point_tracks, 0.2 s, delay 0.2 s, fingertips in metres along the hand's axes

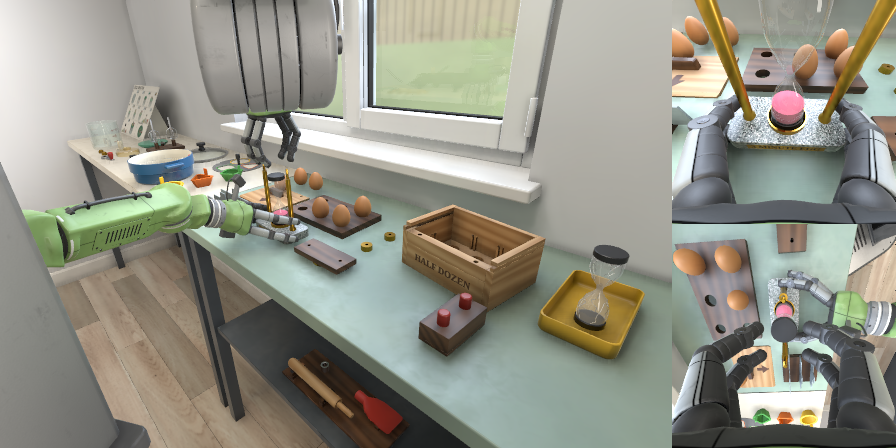R -138 -149 810, 4 90 43, -75 31 -59, 43, tips 19 -30 147, 18 29 146, -18 30 146, -18 -30 146. L -145 -7 872, 68 9 73, 68 29 -67, 102, tips 18 63 149, 18 -55 151, -18 -72 147, -18 80 143. Base. Camera 390, -4 -90 -43
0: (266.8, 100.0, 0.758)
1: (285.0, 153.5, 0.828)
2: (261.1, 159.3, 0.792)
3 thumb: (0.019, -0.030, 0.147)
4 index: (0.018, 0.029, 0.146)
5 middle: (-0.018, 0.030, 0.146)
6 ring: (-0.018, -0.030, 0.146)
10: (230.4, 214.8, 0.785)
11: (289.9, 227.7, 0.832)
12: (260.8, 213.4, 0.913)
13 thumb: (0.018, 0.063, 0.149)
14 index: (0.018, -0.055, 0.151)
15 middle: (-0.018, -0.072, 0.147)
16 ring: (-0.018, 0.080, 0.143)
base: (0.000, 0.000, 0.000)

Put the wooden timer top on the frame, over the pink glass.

0: (277.2, 94.0, 0.717)
1: (301.2, 149.6, 0.796)
2: (263.9, 158.4, 0.739)
3 thumb: (0.019, -0.046, 0.147)
4 index: (0.018, 0.046, 0.146)
5 middle: (-0.018, 0.046, 0.146)
6 ring: (-0.018, -0.046, 0.146)
10: (230.4, 214.8, 0.785)
11: (288.0, 226.6, 0.837)
12: (262.5, 214.2, 0.908)
13 thumb: (0.019, 0.059, 0.150)
14 index: (0.018, -0.037, 0.152)
15 middle: (-0.018, -0.047, 0.152)
16 ring: (-0.018, 0.046, 0.152)
